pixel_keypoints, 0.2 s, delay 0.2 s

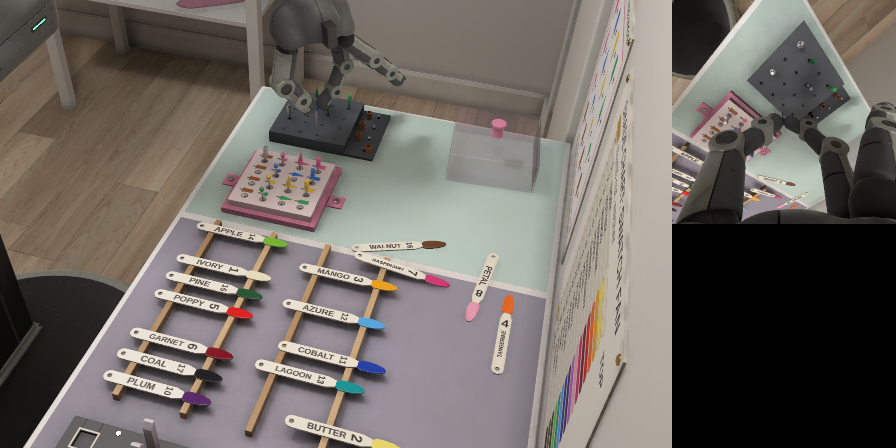R -29 -184 1154, 5 70 71, 88 -37 31, 1, tips 0 -14 176, 30 117 164, 0 10 178, -30 121 161. Base. Camera 739, 3 -73 -68

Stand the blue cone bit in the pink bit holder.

R456231440457346445468340444t500503499i500503498m500496498r500498502
